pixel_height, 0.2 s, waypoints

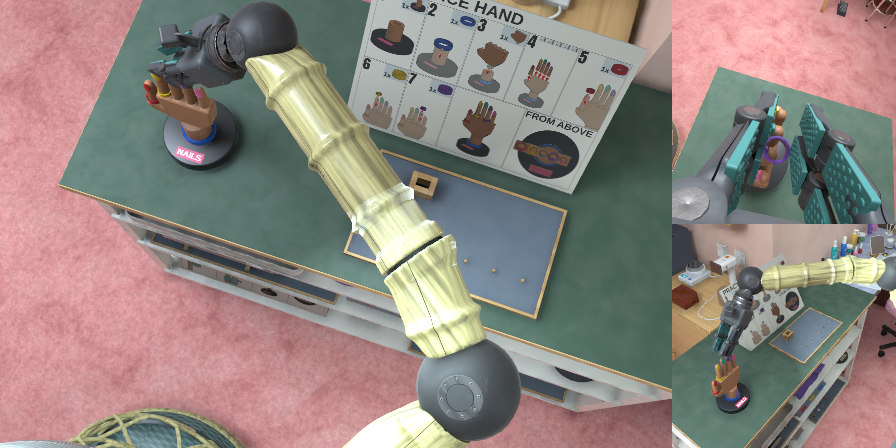R -234 1057 533, -63 74 23, 33 -1 95, 23. Camera 1343, 0 96 27, 100 0 0

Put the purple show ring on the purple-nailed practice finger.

R174067276500500500496
